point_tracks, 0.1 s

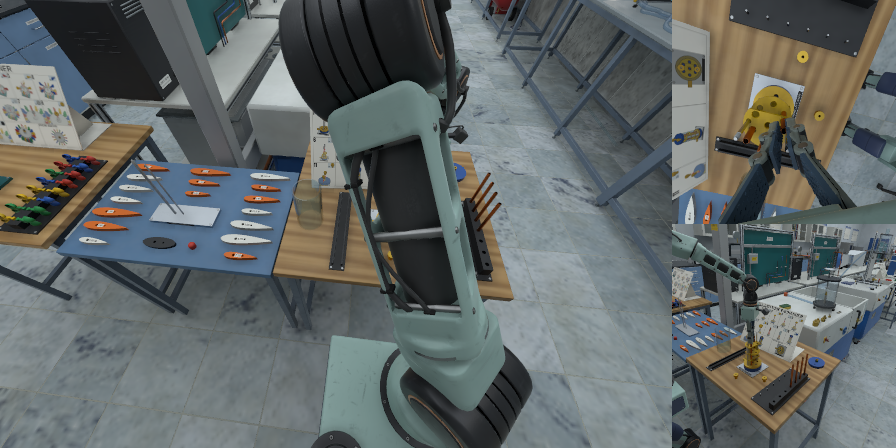R 192 -88 684, 0 59 81, 40 74 -54, 8. Base. Camera 705, 0 -59 -81
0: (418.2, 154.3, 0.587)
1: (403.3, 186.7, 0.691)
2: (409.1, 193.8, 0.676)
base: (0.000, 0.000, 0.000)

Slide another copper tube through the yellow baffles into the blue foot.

0: (418.1, 154.3, 0.586)
1: (402.3, 185.4, 0.694)
2: (410.1, 195.1, 0.673)
